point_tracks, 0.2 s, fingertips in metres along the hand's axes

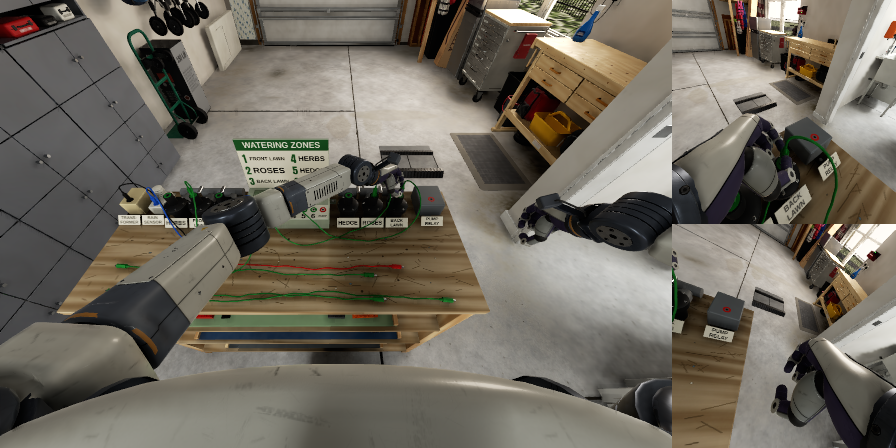R 464 24 566, -10 57 82, 37 -74 56, 10, tips 17 29 106, 18 65 107, 6 43 74, -10 40 66, -21 39 60. L 216 -106 730, 63 61 48, -33 77 -54, 2, tips 19 -36 107, 18 -59 109, 7 -45 62, -10 -43 56, -22 -42 51. Base. Head 0 53. Camera 1519, 0 -60 -80
0: (563.0, 201.8, 0.468)
1: (519.2, 237.1, 0.557)
2: (518.1, 227.9, 0.574)
3 thumb: (0.017, 0.029, 0.106)
4 index: (0.018, 0.065, 0.107)
5 middle: (0.006, 0.043, 0.074)
6 ring: (-0.010, 0.040, 0.066)
7 little: (-0.021, 0.039, 0.060)
10: (381.8, 163.2, 0.672)
11: (400.6, 192.8, 0.724)
12: (401.8, 188.2, 0.736)
13 thumb: (0.019, -0.036, 0.107)
14 index: (0.018, -0.059, 0.109)
15 middle: (0.007, -0.045, 0.062)
16 ring: (-0.010, -0.043, 0.056)
17 little: (-0.022, -0.042, 0.051)
base: (0.000, 0.000, 0.000)
head: (-0.001, 0.926)

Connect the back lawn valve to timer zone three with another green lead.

0: (562.4, 201.3, 0.470)
1: (518.9, 236.7, 0.559)
2: (517.8, 227.5, 0.577)
3 thumb: (0.018, 0.029, 0.106)
4 index: (0.017, 0.065, 0.107)
5 middle: (0.006, 0.044, 0.074)
6 ring: (-0.010, 0.040, 0.065)
10: (381.4, 165.7, 0.680)
11: (399.9, 194.8, 0.732)
12: (401.0, 190.6, 0.743)
13 thumb: (0.022, -0.066, 0.083)
14 index: (0.025, -0.030, 0.084)
